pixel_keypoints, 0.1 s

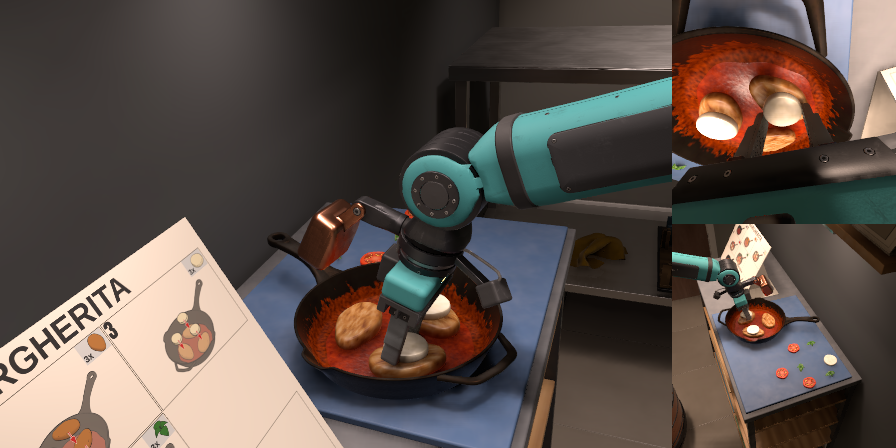R 78 136 757, -16 81 56, -49 42 -76, 46. Camera 518, -8 -89 -44

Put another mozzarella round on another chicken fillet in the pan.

R590557501575654499553697504
